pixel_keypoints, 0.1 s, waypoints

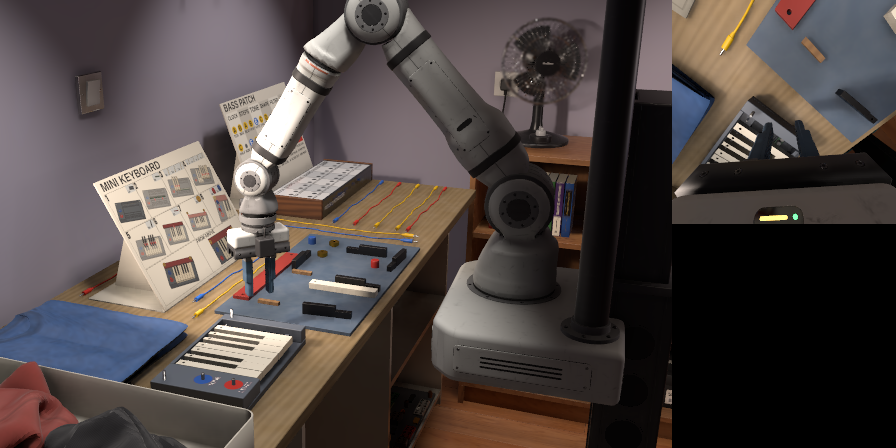R -148 123 1592, -1 95 31, 90 -13 42, 31. Base. Camera 718, 0 -95 -32

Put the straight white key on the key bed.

R444491537433574547456578525 B500500500
